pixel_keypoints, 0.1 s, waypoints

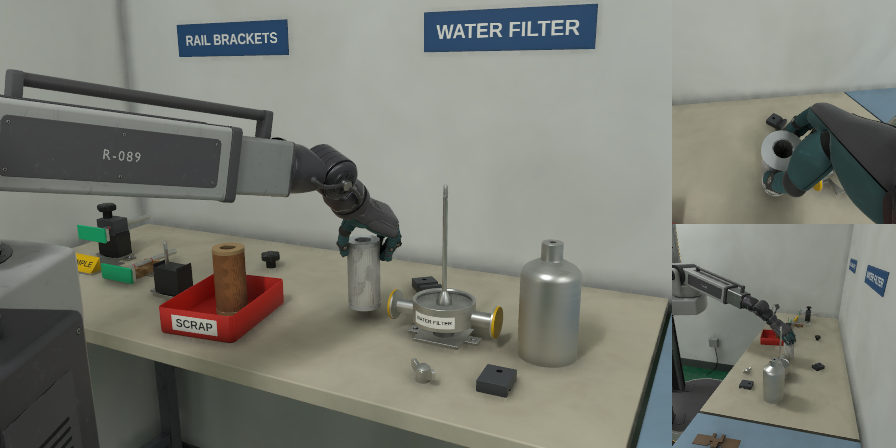R 50 41 1214, -18 72 67, 91 -13 38, 53, tips 16 12 123, 22 80 123, 4 80 123, -13 74 120, -27 74 108. Camera 1286, -3 -97 -26

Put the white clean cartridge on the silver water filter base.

R541415489511496492541491487t499510498i500494500m500494499r500499500l500501500
